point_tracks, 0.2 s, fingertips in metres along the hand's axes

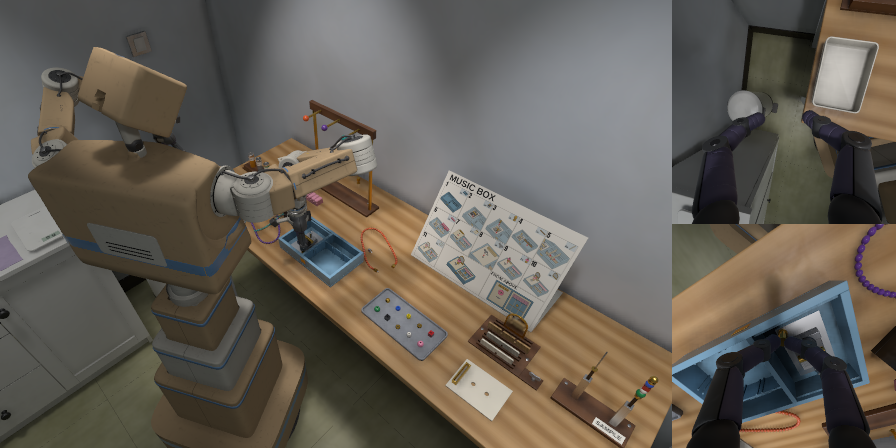R -112 67 1425, 4 72 69, -26 -66 70, 3, tips 0 -12 146, 0 8 145. L -598 -261 1647, 12 47 87, 84 43 -35, 44, tips 0 30 146, 0 -30 146. Base. Camera 1069, -4 -73 -69
0: (296.9, 216.6, 1.342)
1: (301.3, 245.9, 1.417)
2: (299.8, 240.9, 1.433)
3 thumb: (0.000, -0.012, 0.146)
4 index: (0.000, 0.008, 0.145)
10: (161.8, 132.9, 1.542)
11: (182.6, 156.8, 1.636)
12: (170.6, 150.6, 1.658)
13 thumb: (0.000, 0.030, 0.146)
14 index: (0.000, -0.030, 0.146)
base: (0.000, 0.000, 0.000)

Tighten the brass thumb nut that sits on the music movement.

0: (297.2, 217.4, 1.343)
1: (301.3, 247.0, 1.417)
2: (300.6, 241.4, 1.436)
3 thumb: (0.000, -0.010, 0.146)
4 index: (0.000, 0.012, 0.148)
10: (161.9, 132.9, 1.542)
11: (182.6, 156.8, 1.636)
12: (170.7, 150.5, 1.658)
